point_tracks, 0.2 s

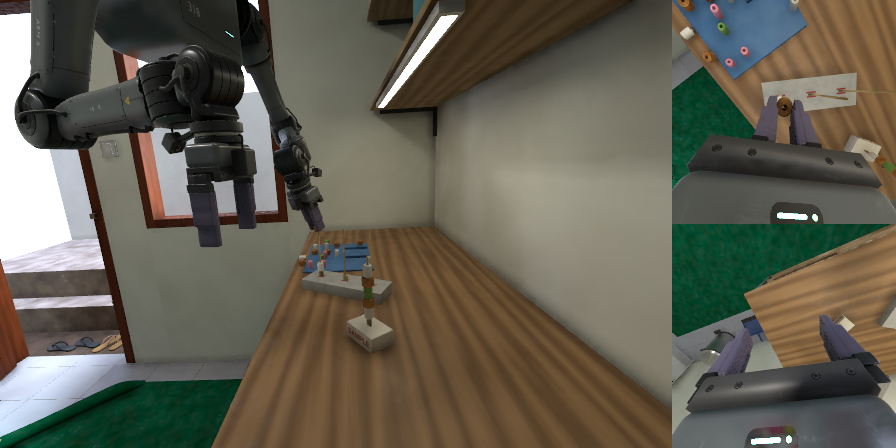R -158 7 459, 6 98 21, 19 -22 96, 94. L -59 3 917, 32 83 45, 69 12 -72, 21. Base. Camera 394, -6 -98 -21
0: (218.7, 145.5, 0.434)
1: (207.1, 237.9, 0.405)
2: (247.4, 219.8, 0.514)
10: (300.4, 188.6, 0.864)
11: (319.9, 224.8, 0.903)
12: (311.1, 223.2, 0.932)
base: (0.000, 0.000, 0.000)

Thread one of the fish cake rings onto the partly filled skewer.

0: (218.6, 145.5, 0.434)
1: (207.0, 237.9, 0.405)
2: (247.3, 219.8, 0.514)
10: (301.3, 198.8, 0.870)
11: (320.4, 234.3, 0.910)
12: (312.0, 232.5, 0.938)
